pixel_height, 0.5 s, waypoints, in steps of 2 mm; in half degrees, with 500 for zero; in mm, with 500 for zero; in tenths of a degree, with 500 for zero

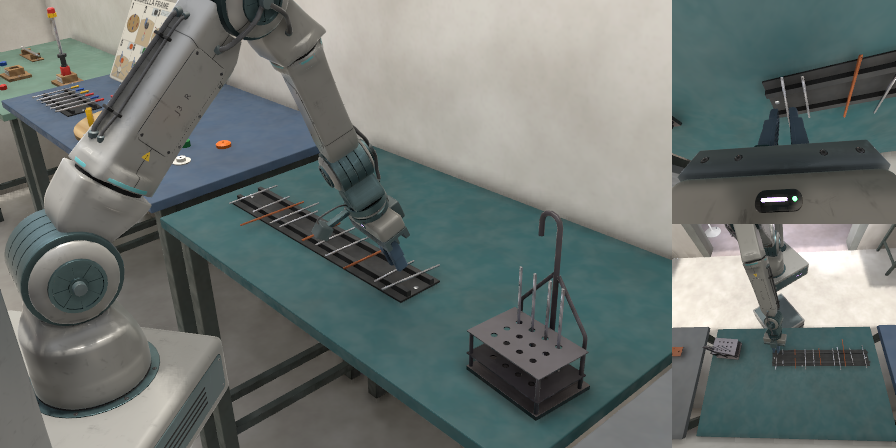R 59 655 1107, 33 92 21, -50 -2 87, 13. Base. Camera 1522, -3 46 89, 100 7 0

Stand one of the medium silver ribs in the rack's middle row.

R404276412498494500500 B500500500
